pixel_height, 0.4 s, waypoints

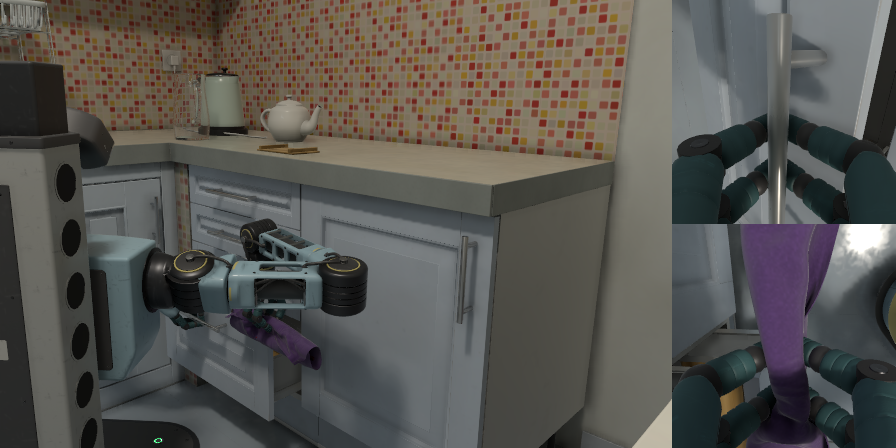R -156 530 1256, 6 100 6, -70 8 -71, 0, tips 19 -5 129, 19 11 129, -19 11 130, -19 -5 129. L -379 612 1480, 50 70 51, 48 -71 51, 0, tips 18 1 127, 19 -7 130, -19 -7 131, -19 1 127. Base. Camera 784, 0 22 98, 100 -1 0

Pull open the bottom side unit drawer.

R259314265504500495500t500507497i500490496m500488494r500510496 L163326179499501502500t500482487i500538470m500539468r500468474 B500500500
